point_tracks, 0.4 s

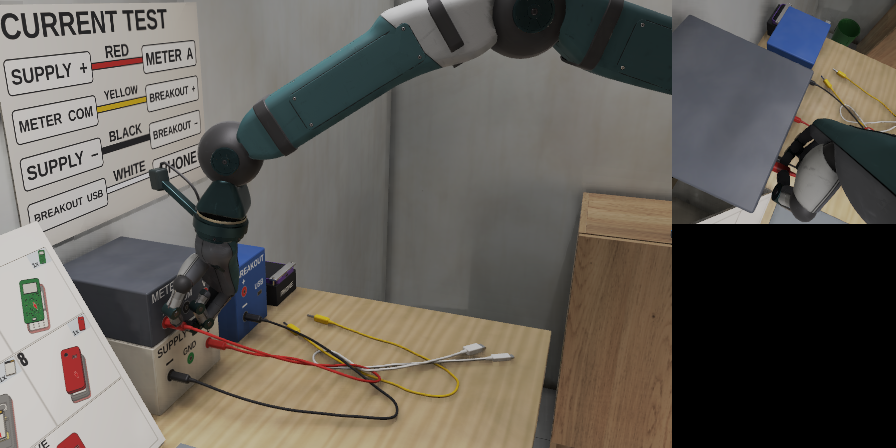R -200 134 806, -53 83 -20, 37 43 82, 1, tips 14 35 106, 19 56 109, 7 45 63. Base. Camera 1330, 0 -94 -33
0: (228.8, 249.8, 0.830)
1: (170.4, 327.4, 0.797)
2: (179.8, 332.3, 0.814)
3: (0.014, 0.035, 0.106)
4: (0.019, 0.056, 0.109)
5: (0.007, 0.045, 0.063)
base: (0.000, 0.000, 0.000)

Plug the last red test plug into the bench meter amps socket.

0: (228.7, 249.3, 0.830)
1: (168.7, 326.0, 0.794)
2: (180.8, 332.4, 0.816)
3: (0.014, 0.030, 0.107)
4: (0.017, 0.061, 0.109)
5: (0.007, 0.044, 0.064)
base: (0.000, 0.000, -0.001)
